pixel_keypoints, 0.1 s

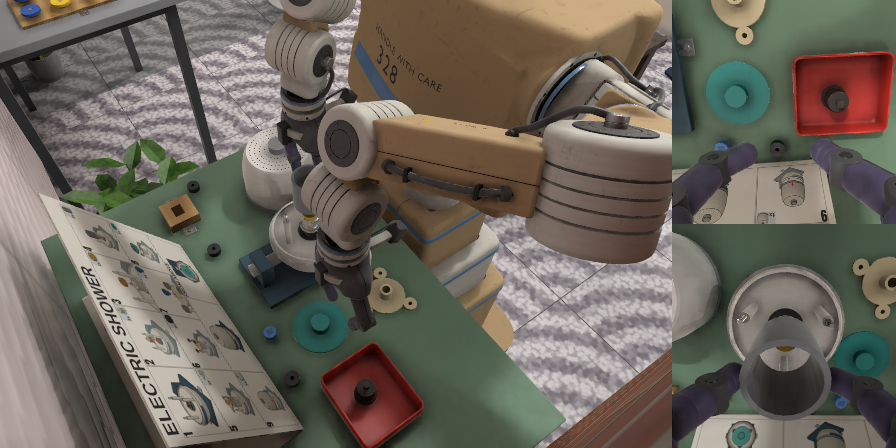R -44 -70 826, -1 59 81, 56 67 -49, 49, tips 0 -33 146, 0 33 146. L 9 114 719, 0 59 81, 56 67 -49, 34, tips 0 26 146, 0 -25 146. Base. Camera 831, 0 -60 -80

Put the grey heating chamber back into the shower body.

R468358515463425508481457517t500520495i500470491 L505552501517647499494599502t500500500i500500500 B500500500
